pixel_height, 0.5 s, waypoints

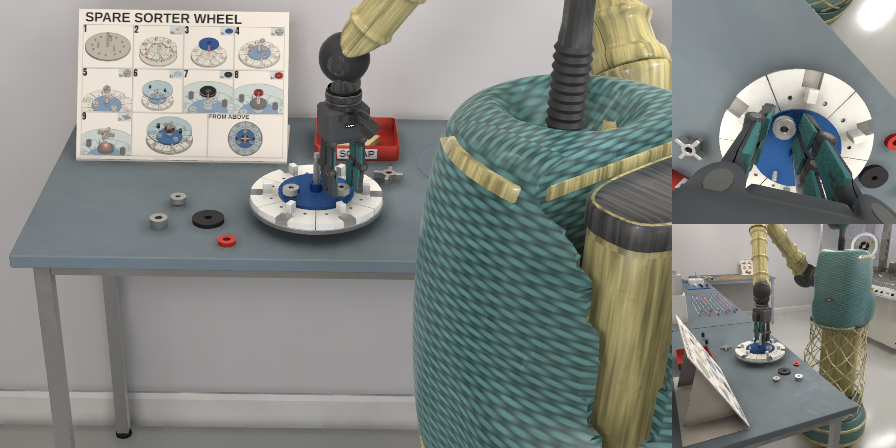R 27 878 1793, 0 100 0, -92 1 -39, 34. Base. Camera 958, 1 47 88, 100 -2 0

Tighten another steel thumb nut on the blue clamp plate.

R341180080498365500500 B500500500
